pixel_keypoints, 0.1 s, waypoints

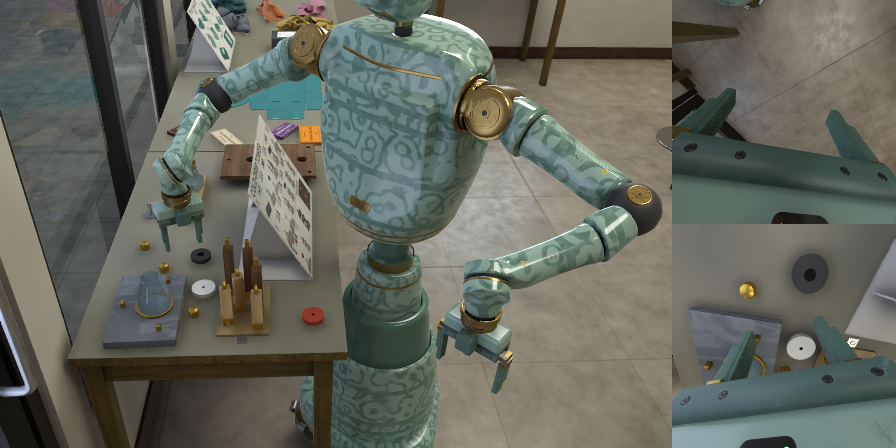R -382 44 1558, -3 81 58, 88 -25 39, 70. L 245 267 1154, -3 82 58, 75 40 -53, 110. Base. Camera 1051, 3 -82 -58

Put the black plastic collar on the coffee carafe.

R355464541344531537375513541 L641643500661741500601687500 B500500500
